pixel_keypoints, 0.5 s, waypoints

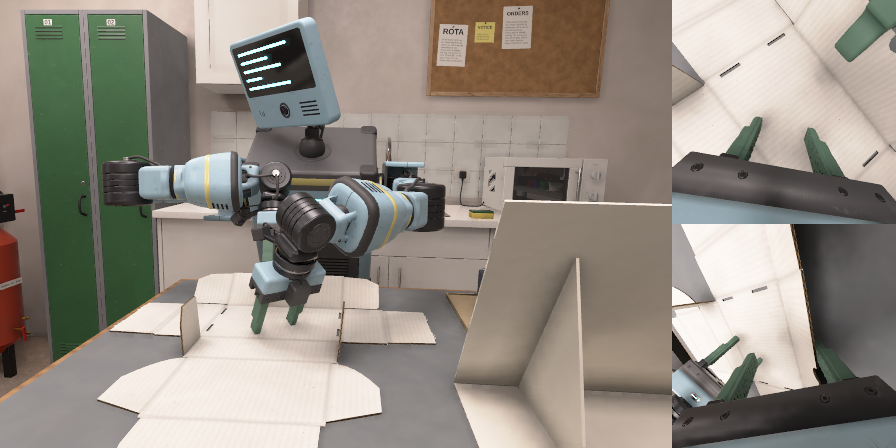R -129 106 869, 1 95 -32, 5 32 95, 76. L -106 168 749, -29 82 49, 79 -7 60, 60. Base. Camera 300, 2 -99 -15

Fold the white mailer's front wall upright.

R407484447415568471425573453 L453573505458644506415659504 B500500500
